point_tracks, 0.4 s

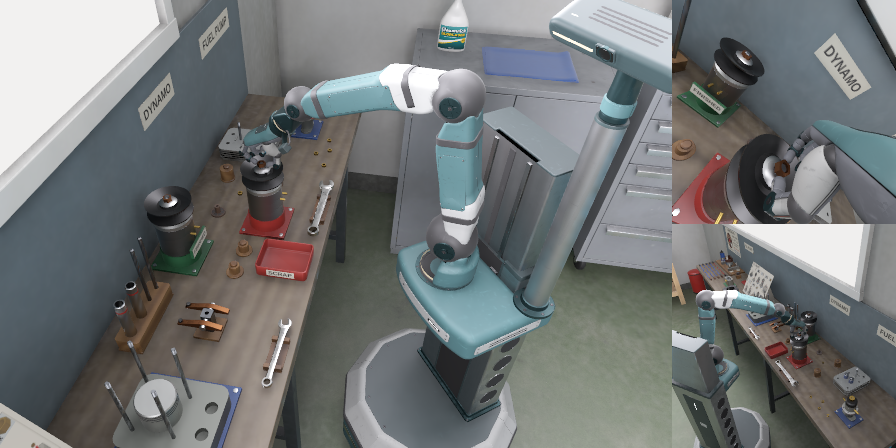R -186 -147 1321, 1 65 76, -94 -26 23, 13, tips 18 26 106, 17 65 108, 6 44 66. Base. Camera 986, 1 -73 -68
0: (255.7, 127.4, 1.230)
1: (267.6, 166.4, 1.317)
2: (255.6, 163.4, 1.325)
3: (0.018, 0.026, 0.106)
4: (0.017, 0.065, 0.108)
5: (0.006, 0.044, 0.066)
base: (0.000, 0.000, 0.000)

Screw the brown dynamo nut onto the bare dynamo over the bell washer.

0: (258.5, 124.4, 1.239)
1: (270.4, 164.4, 1.323)
2: (259.1, 161.3, 1.332)
3: (0.018, 0.027, 0.106)
4: (0.017, 0.066, 0.108)
5: (0.006, 0.044, 0.072)
base: (0.000, 0.000, 0.001)
